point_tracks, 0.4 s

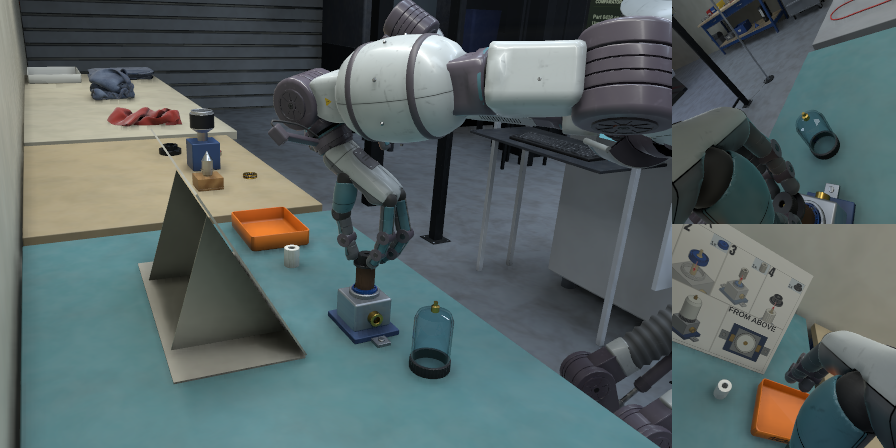R 28 -165 1226, -4 94 34, -99 2 -15, 119, tips 21 -14 152, 30 130 154, 6 130 155. L 47 43 947, -4 94 34, -92 -17 36, 22, tips 21 -35 153, 34 -73 155, 9 -81 154. Camera 1293, 4 -94 -34
0: (351.4, 80.0, 1.185)
1: (382.4, 140.9, 1.236)
2: (314.4, 140.8, 1.215)
3: (0.021, -0.014, 0.152)
4: (0.030, 0.130, 0.154)
5: (0.006, 0.130, 0.155)
10: (369.9, 176.0, 0.906)
11: (353.1, 248.0, 0.955)
12: (378.1, 253.0, 0.940)
13: (0.021, -0.035, 0.153)
14: (0.034, -0.073, 0.155)
15: (0.009, -0.081, 0.154)

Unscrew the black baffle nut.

0: (351.4, 79.9, 1.185)
1: (382.4, 140.8, 1.237)
2: (314.4, 140.6, 1.216)
10: (370.9, 175.9, 0.906)
11: (358.7, 251.0, 0.944)
12: (374.0, 249.9, 0.951)
13: (0.023, -0.051, 0.149)
14: (0.032, -0.065, 0.152)
15: (0.009, -0.075, 0.152)
